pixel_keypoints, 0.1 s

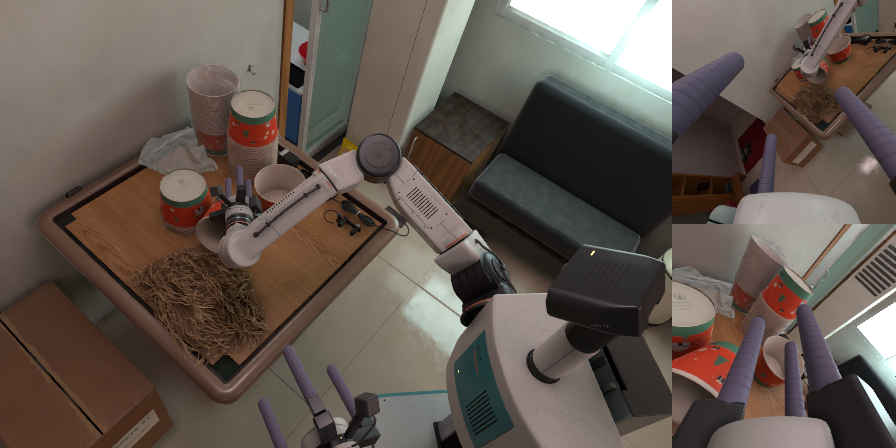R -262 -124 1294, -14 -76 64, 22 -65 -72, 45. L -59 228 716, -45 -59 68, 81 5 58, 116. Camera 1278, 14 -59 -79

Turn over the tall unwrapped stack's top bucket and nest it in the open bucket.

R391497496395468504396437503 L495835500497718500418737500
